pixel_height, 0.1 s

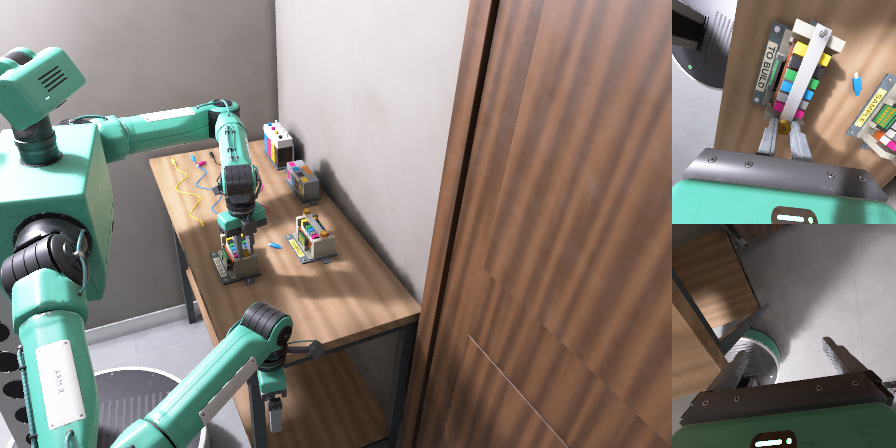R -102 929 715, 0 100 0, 26 0 -97, 110. L -206 874 1131, 1 100 0, 82 0 57, 19. Base. Camera 961, 2 57 82, 100 -3 0

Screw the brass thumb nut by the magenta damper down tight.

R270400032500500500500 L244250087500460500515 B500500500
